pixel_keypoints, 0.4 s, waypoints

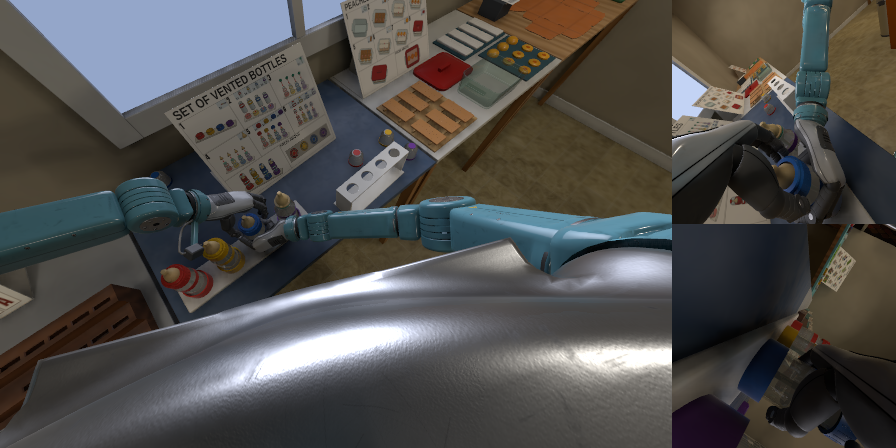R -245 7 639, -76 -42 49, -61 72 -33, 15, tips 15 26 123, 21 61 123, 4 51 123. L -212 -2 566, 0 43 90, -70 64 -31, 60, tips 15 -9 124, 21 -84 125, 4 -85 125. Base. Camera 645, 0 -42 -91

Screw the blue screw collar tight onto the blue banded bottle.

R439532500414499496409506504t502521495i500489497m500497499 L393457502411515496416476508t500501500i500499500m500500500 B500500500
